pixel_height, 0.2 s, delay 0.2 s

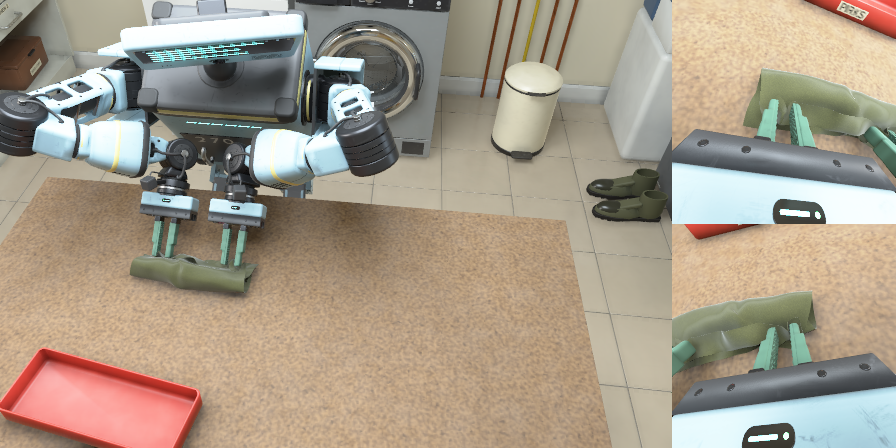R -363 970 893, -13 64 -75, -99 0 17, 18. L -213 962 863, -12 64 -75, -99 -1 15, 18. Base. Camera 995, 0 70 71, 100 -1 0

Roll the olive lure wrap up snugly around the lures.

R160231052538502493554 L239242053538498494554
